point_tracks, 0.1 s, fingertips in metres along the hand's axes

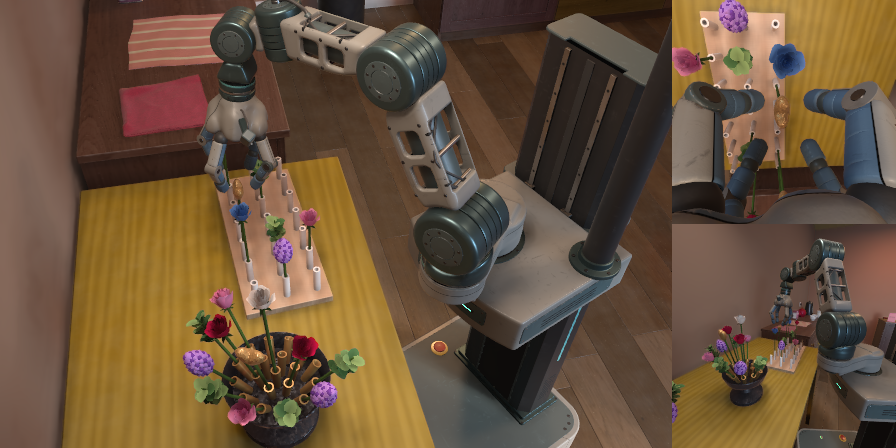R -178 -93 1214, -10 76 64, -87 -37 31, 62, tips 0 -40 158, 40 0 158, 0 40 157, -40 0 158. Base. Camera 1847, 0 -70 -71
0: (236.1, 113.0, 1.137)
1: (254.8, 179.2, 1.201)
2: (217.0, 163.4, 1.226)
3 thumb: (0.000, -0.040, 0.158)
4 index: (0.040, 0.000, 0.158)
5 middle: (0.000, 0.040, 0.157)
6 ring: (-0.040, 0.000, 0.158)
base: (0.000, 0.000, 0.000)

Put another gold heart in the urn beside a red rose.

0: (236.7, 118.3, 1.144)
1: (253.4, 183.3, 1.208)
2: (219.4, 168.4, 1.232)
3 thumb: (0.000, -0.035, 0.158)
4 index: (0.035, 0.000, 0.158)
5 middle: (0.000, 0.035, 0.157)
6 ring: (-0.034, 0.000, 0.158)
